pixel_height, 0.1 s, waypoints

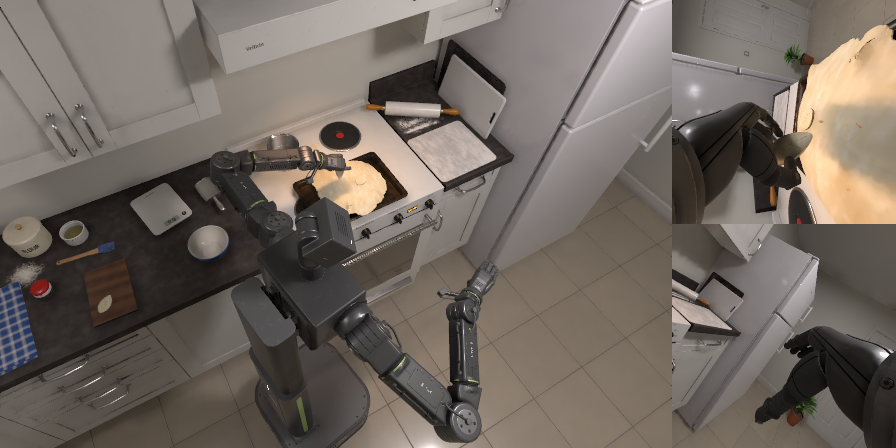R 459 1273 696, 30 78 55, 53 -62 58, 81, tips 13 -11 103, 18 89 104, 3 89 105, -11 90 102, -23 87 86. L 21 1328 1197, 18 82 54, -98 15 11, 19, tips 13 -17 91, 14 -60 91, 5 -38 54, -8 -35 49, -18 -35 44. Base. Camera 1465, 0 82 58, 100 0 0

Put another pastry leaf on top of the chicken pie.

R477275192t500500500i500500500m500500500r500500500l500501499 L339170125488500506485t500495499i501504499m500500500r500501501l501501501 B500500500
